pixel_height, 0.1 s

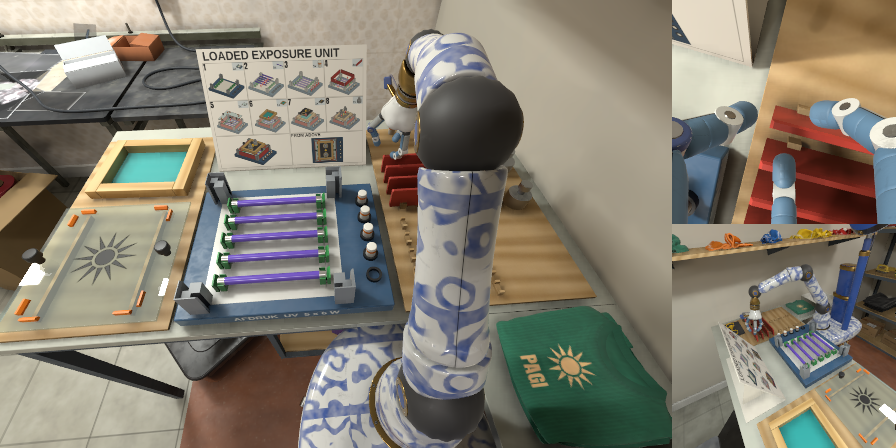R 138 480 618, -10 97 23, 98 14 -16, 43, tips 0 -30 146, 26 15 147, -25 15 146. Base. Head -5 53. Camera 580, 0 80 60, 100 0 0

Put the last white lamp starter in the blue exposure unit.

R390131099508504502501i500500499m500500500 B500500500 E499500
